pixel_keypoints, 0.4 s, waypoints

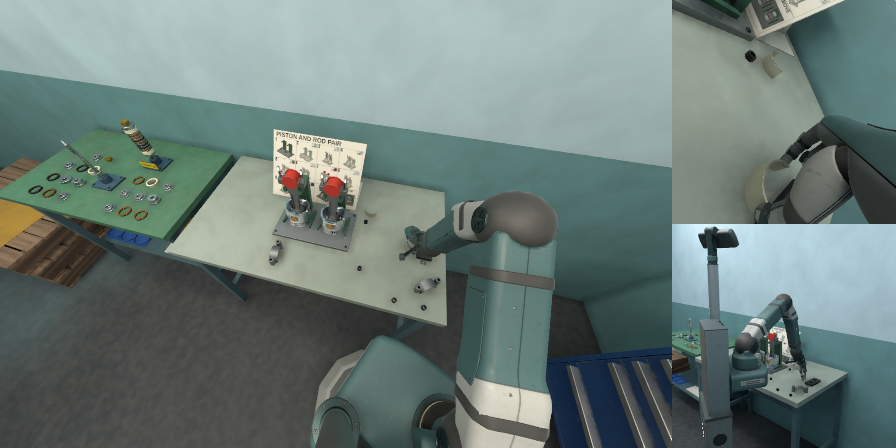R 308 84 918, 24 53 81, -13 -81 57, 33, tips 15 14 124, 16 79 125, 6 44 65. Base. Head 40 55. Camera 841, 0 -57 -82

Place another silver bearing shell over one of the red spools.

R577484427573515447571502436t501512499i501489499m500500498 B500500500
